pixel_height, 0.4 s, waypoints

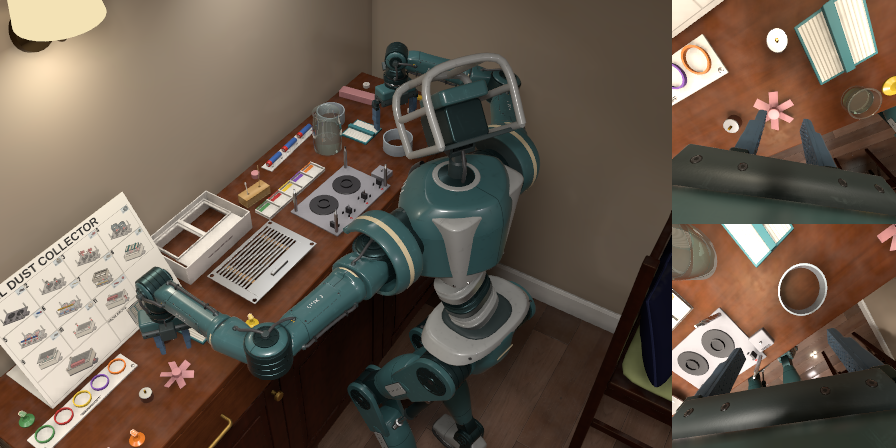R 129 1204 1677, 0 100 -1, 87 1 48, 110. L -408 1274 935, 1 100 1, 96 -1 27, 46. Base. Camera 1359, -2 70 72, 100 4 0

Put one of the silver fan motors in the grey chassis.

R393118155 L141385052499509501500 B500500500
